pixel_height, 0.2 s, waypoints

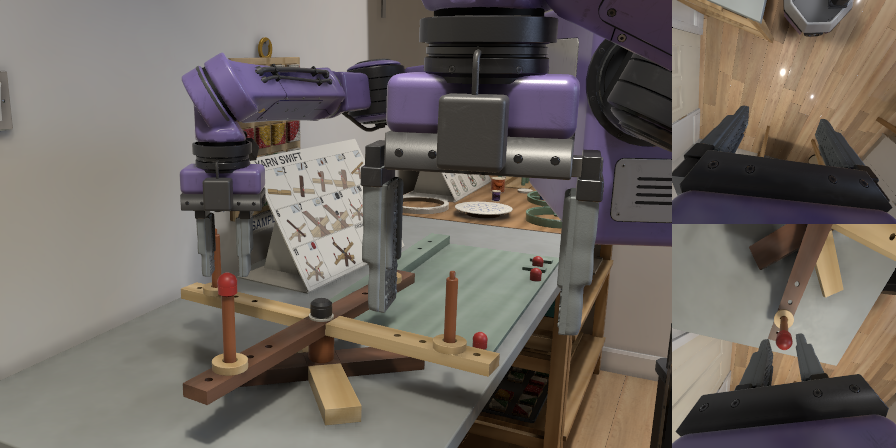R -135 261 841, 0 100 0, 100 0 -3, 34. L 78 136 381, 0 100 0, 95 0 -32, 94. Base. Camera 490, 0 24 97, 100 0 0

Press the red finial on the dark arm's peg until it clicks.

R225263230 L471295354 B500500500
